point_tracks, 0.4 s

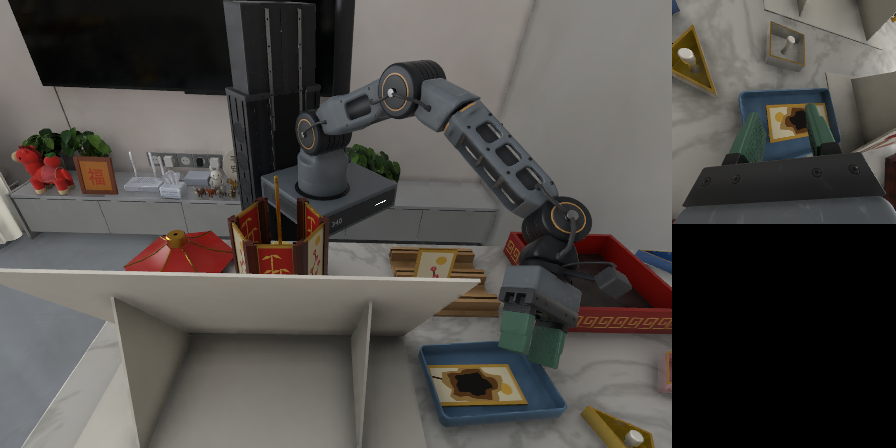R 261 170 470, -36 89 -27, -84 -44 -33, 50. Base. Camera 462, 4 -83 -56
0: (544.9, 266.3, 0.503)
1: (544.5, 356.6, 0.482)
2: (510.7, 340.2, 0.459)
base: (0.000, 0.000, 0.000)

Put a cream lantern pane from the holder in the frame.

0: (501.5, 204.9, 0.500)
1: (532.7, 289.3, 0.471)
2: (514.8, 287.0, 0.441)
